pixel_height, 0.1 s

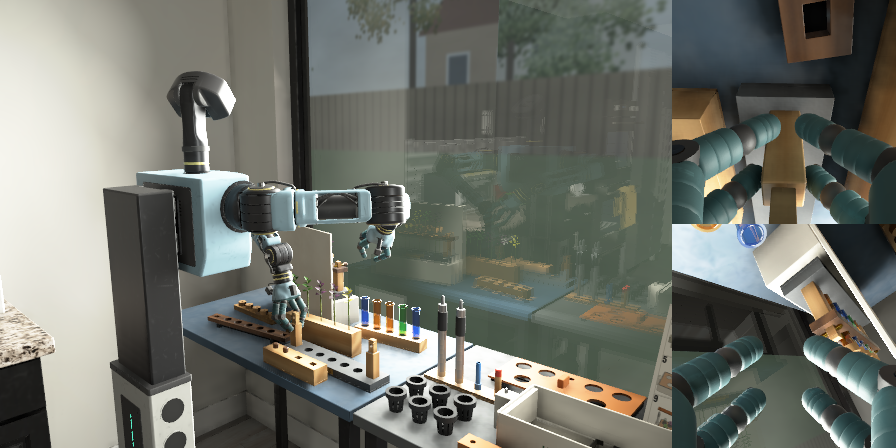R 106 387 1641, -24 70 67, -94 -33 1, 23, tips 19 -20 131, 19 19 131, -19 19 131, -19 -20 131. L -145 591 1551, 17 97 -19, 71 1 71, 8, tips 19 14 129, 19 -10 128, -19 -19 130, -19 19 130. Base. Camera 673, 0 18 98, 100 2 0

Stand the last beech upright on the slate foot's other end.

R371251286500500500499t500500500i500500500m500501501 L291325081500500500523t500510503i500486503m500495501r500505501 B500500500
